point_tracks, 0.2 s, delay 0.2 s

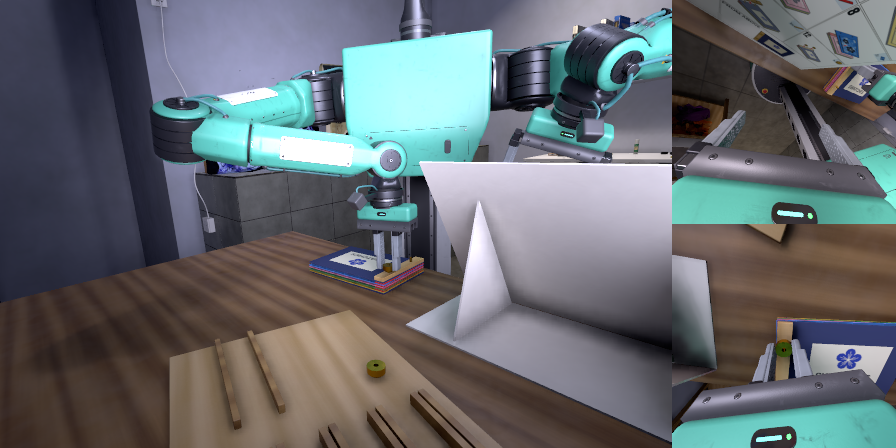R 107 79 755, 7 97 22, -85 -6 52, 23. L 344 -62 628, -6 77 64, -86 -36 35, 110. Base. Camera 312, -7 -97 -23
0: (385.3, 203.9, 0.729)
1: (397.6, 263.3, 0.744)
2: (377.8, 260.8, 0.767)
10: (571.8, 119.4, 0.551)
11: (499.4, 174.3, 0.650)
12: (580.8, 199.5, 0.605)
base: (0.000, 0.000, 0.000)

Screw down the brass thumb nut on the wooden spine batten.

0: (385.3, 204.3, 0.729)
1: (397.1, 265.4, 0.734)
2: (378.2, 259.4, 0.777)
10: (571.6, 119.2, 0.551)
11: (499.3, 174.2, 0.651)
12: (580.7, 199.4, 0.605)
